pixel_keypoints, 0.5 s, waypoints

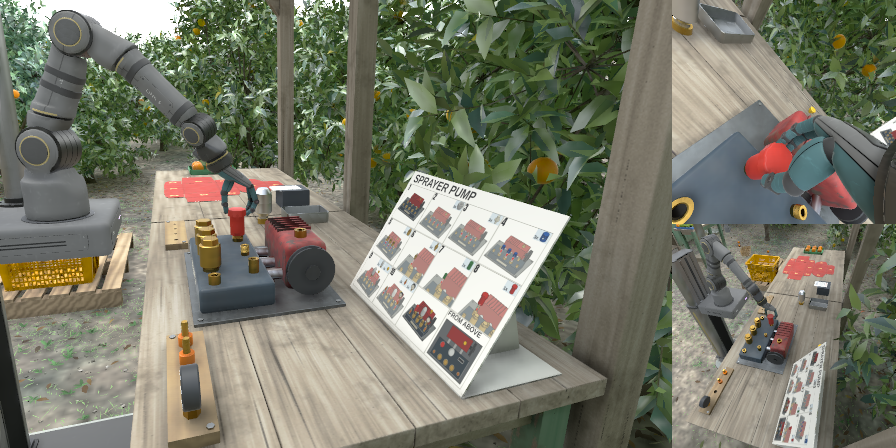R -248 -35 1118, -13 97 22, 92 4 40, 37, tips 13 13 104, 21 63 105, 5 64 105. Base. Camera 412, 3 -96 -27

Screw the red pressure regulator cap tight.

R404408489395475517408482482t504528492i498484496m500487496 B500500500
